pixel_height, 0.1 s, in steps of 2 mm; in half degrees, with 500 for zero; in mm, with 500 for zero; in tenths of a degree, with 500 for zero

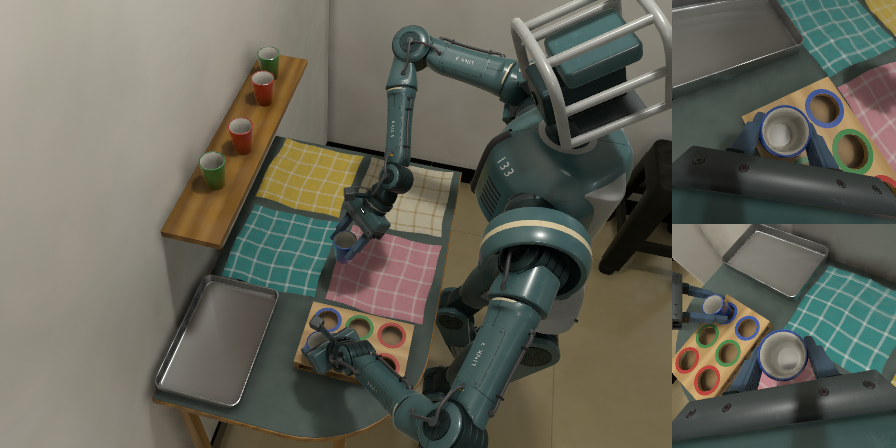R 41 1147 853, -55 77 -32, -51 0 86, 55. L -16 1241 640, -38 76 52, 81 0 59, 54. Base. Camera 2064, 2 78 62, 100 -2 0

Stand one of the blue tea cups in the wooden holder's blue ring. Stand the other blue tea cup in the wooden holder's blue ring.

R342244458500500500496 L317344411500500500511 B500500500
